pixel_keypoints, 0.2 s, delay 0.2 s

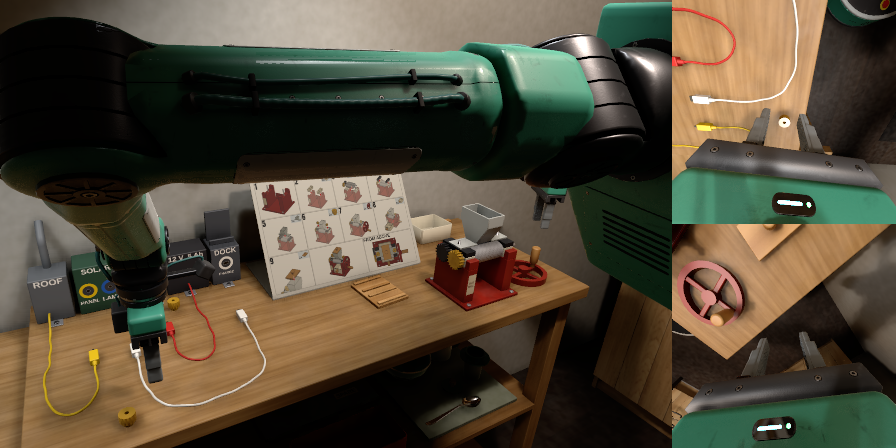R 564 -10 1303, -4 91 41, 2 -41 91, 46. L -282 216 733, -4 92 40, 39 38 -84, 41. Base. Camera 1447, 3 -92 -40

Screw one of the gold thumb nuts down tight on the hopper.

R712431500707500500698486500 L275654480290770483285732481
